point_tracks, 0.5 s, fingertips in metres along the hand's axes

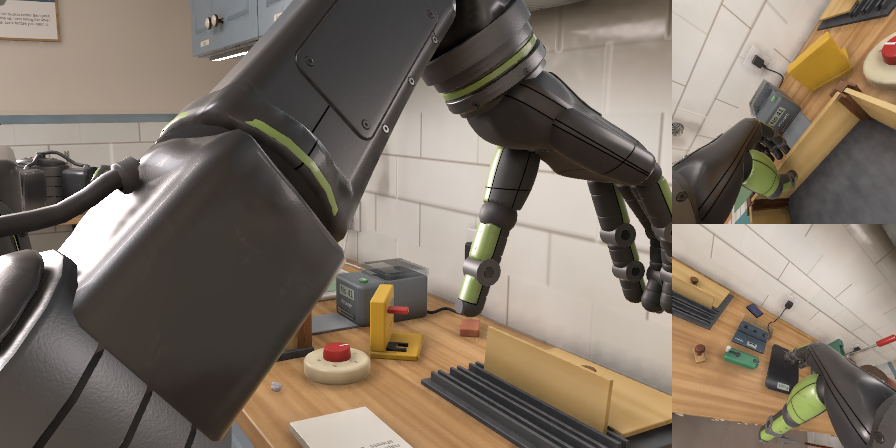R 140 43 413, 0 99 17, 98 -4 20, 96, tips 15 -12 123, 21 106 124, 4 106 125, -13 107 122, -28 104 102. L -112 116 1217, 1 91 42, -95 13 -27, 25, tips 15 -27 124, 21 -67 125, 4 -67 125, -13 -67 121, -28 -69 109. Base. Camera 406, -1 -99 -17
0: (569.3, 96.6, 0.393)
1: (471.9, 296.4, 0.402)
2: (640.1, 285.9, 0.425)
3 thumb: (0.015, -0.012, 0.123)
4 index: (0.021, 0.106, 0.124)
5 middle: (0.004, 0.106, 0.125)
6 ring: (-0.013, 0.107, 0.122)
7 little: (-0.028, 0.104, 0.102)
10: (271.7, 227.1, 1.166)
11: (262.8, 287.6, 1.211)
12: (286.5, 283.8, 1.223)
13 thumb: (0.015, -0.027, 0.124)
14 index: (0.021, -0.067, 0.125)
15 middle: (0.004, -0.067, 0.125)
16 ring: (-0.013, -0.067, 0.121)
17 little: (-0.028, -0.069, 0.109)
base: (0.000, 0.000, 0.000)

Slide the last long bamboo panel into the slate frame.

0: (569.0, 95.6, 0.393)
1: (471.4, 295.6, 0.401)
2: (639.8, 285.1, 0.425)
10: (282.1, 193.5, 1.133)
11: (273.4, 257.8, 1.175)
12: (297.5, 254.0, 1.188)
15 middle: (0.004, -0.066, 0.125)
